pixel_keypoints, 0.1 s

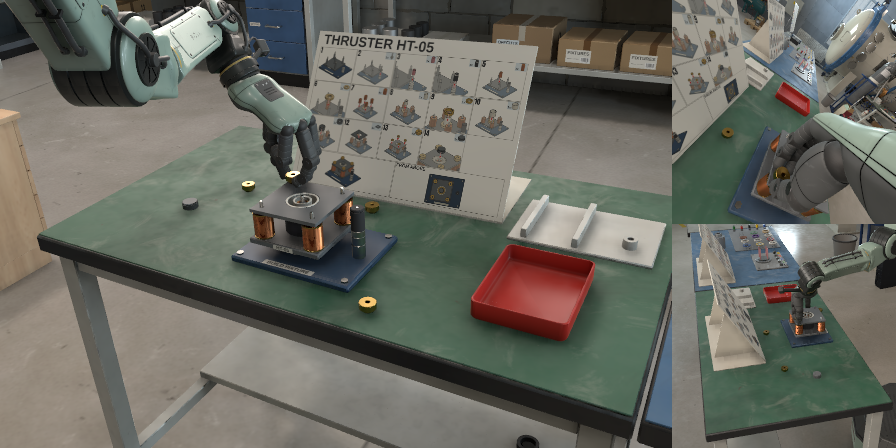R -72 -86 1128, 7 87 49, 80 25 -55, 15, tips 21 40 148, 31 73 150, 8 76 150, -14 52 67. Base. Camera 565, -5 -88 -47

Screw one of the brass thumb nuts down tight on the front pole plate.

R449316499452418496459425500t498515495i499493498m499491496r500500500 B500500500
